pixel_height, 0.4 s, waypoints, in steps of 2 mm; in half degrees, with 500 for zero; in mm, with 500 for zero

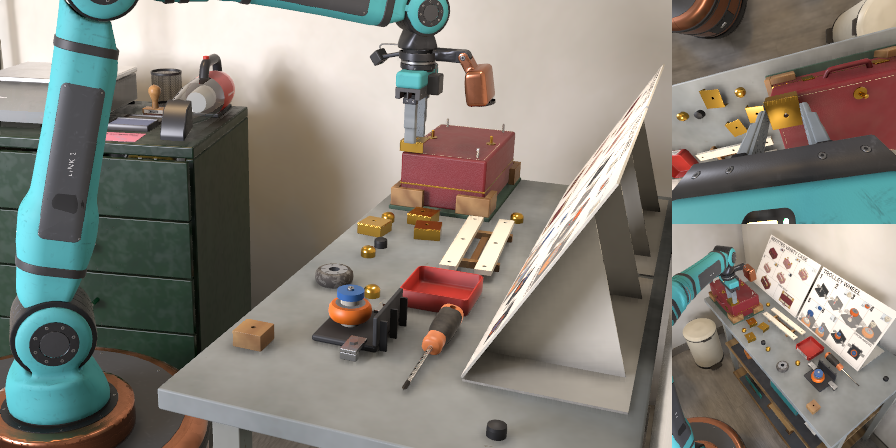R 151 388 1623, 0 100 0, 38 0 93, 44. Camera 1329, 0 33 94, 100 -1 0

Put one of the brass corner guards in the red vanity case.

R413138465499500500490
